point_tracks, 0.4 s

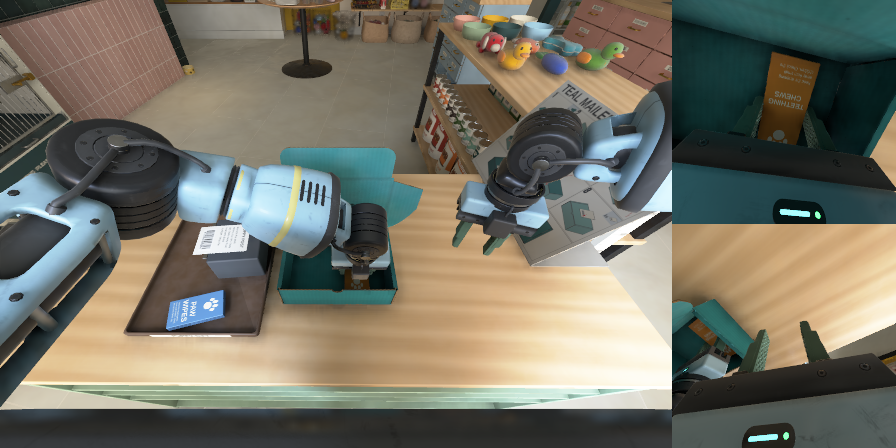R 255 37 469, 0 64 77, 94 26 -21, 44. L 47 106 589, 0 45 89, 100 1 0, 54. Base. Head 0 50. Camera 538, 0 -64 -77
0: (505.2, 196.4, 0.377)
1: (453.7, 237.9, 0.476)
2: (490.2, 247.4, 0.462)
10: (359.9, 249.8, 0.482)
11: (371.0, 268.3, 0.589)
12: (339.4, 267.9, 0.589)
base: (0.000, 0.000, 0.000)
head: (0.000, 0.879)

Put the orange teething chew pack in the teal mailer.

0: (505.0, 196.7, 0.377)
1: (453.6, 238.1, 0.477)
2: (490.0, 247.6, 0.463)
10: (359.9, 250.2, 0.483)
11: (375.2, 268.6, 0.590)
12: (335.2, 268.1, 0.590)
head: (0.002, 0.879)
